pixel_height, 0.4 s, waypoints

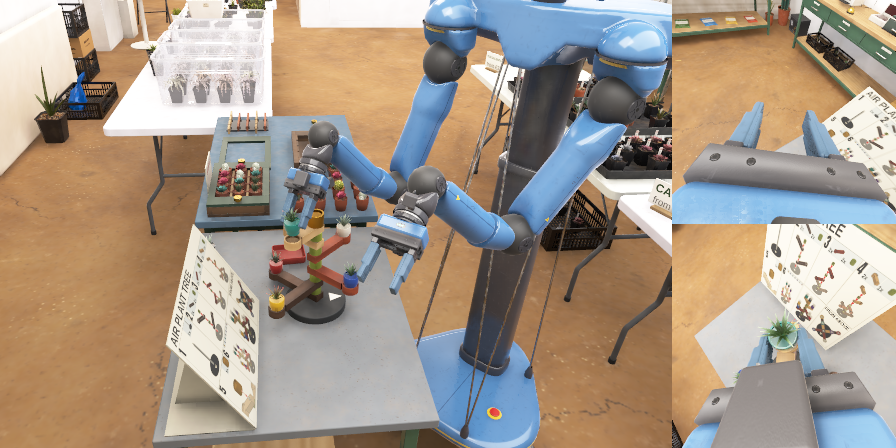R -84 681 1089, -29 73 -62, -90 1 43, 38. L 93 605 771, -44 50 -74, -86 0 51, 56. Base. Camera 989, 1 53 85, 100 -2 0

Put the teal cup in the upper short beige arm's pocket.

R293225294500500501492 L378279383 B500500500
